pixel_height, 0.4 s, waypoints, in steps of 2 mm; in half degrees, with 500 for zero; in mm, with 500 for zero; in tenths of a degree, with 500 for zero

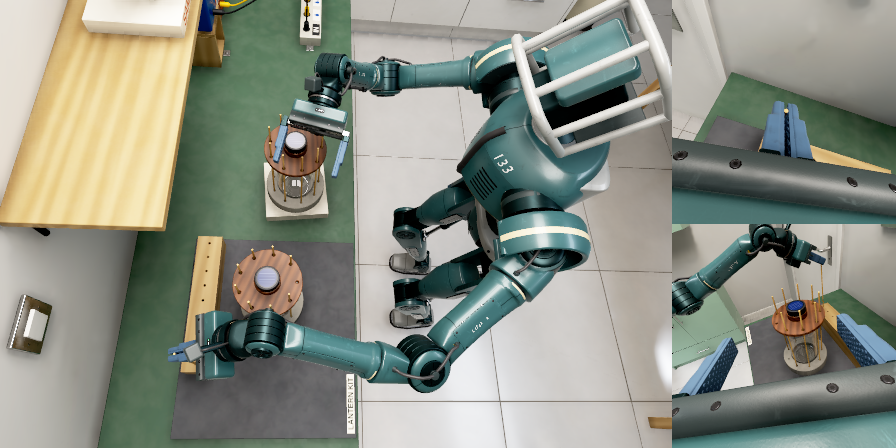R 5 766 451, -23 28 -93, -97 0 24, 110. L -221 855 90, -80 58 -10, -13 0 99, 2. Base. Camera 1972, 8 92 39, 100 -9 0

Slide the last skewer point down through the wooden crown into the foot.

R305163603 L171335610500503500498 B500500500
